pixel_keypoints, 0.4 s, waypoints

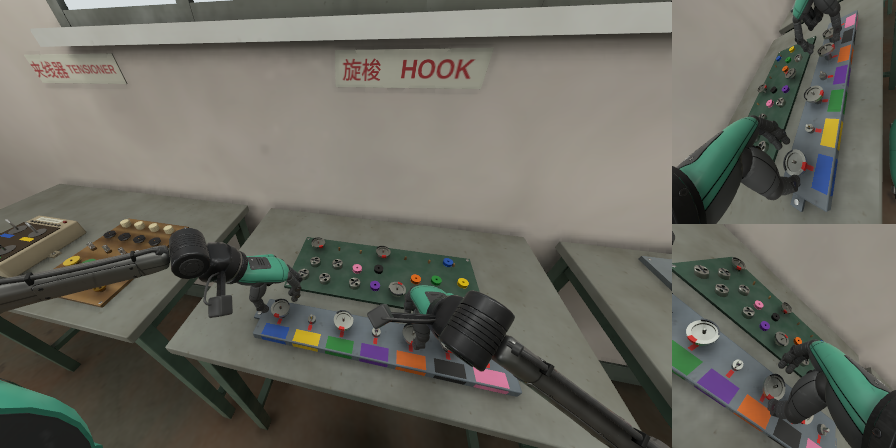R 155 203 461, 2 79 62, 12 -62 78, 48, tips 15 15 124, 24 79 125, 6 78 125, -10 40 58, -21 40 53. L -125 167 512, 1 78 63, -85 34 -40, 49, tips 15 -15 124, 24 -78 126, 6 -79 126, -10 -40 58, -22 -40 53. Base. Camera 524, -2 -78 -62

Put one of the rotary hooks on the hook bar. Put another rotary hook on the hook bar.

R566513757567586730550554710t500499500i500501500m500501500r500500507l500499506 L461494715455560678478536692t500501500i499499500m500499500r500500507l500501505 B500500500
